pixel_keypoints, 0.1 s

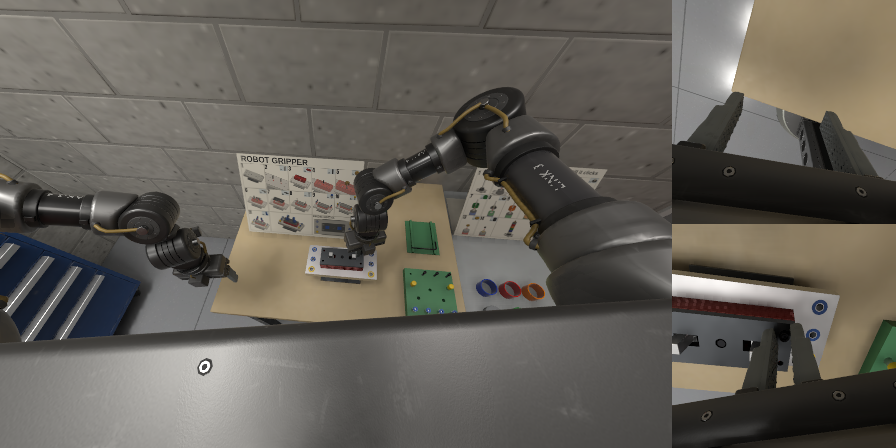R 82 89 736, 0 51 86, 97 -22 13, 14. L -334 157 653, 0 51 86, 100 -6 3, 76. Base. Camera 793, 0 -51 -86

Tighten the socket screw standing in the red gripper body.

R529514500520545495527535505 L361558500 B500500500
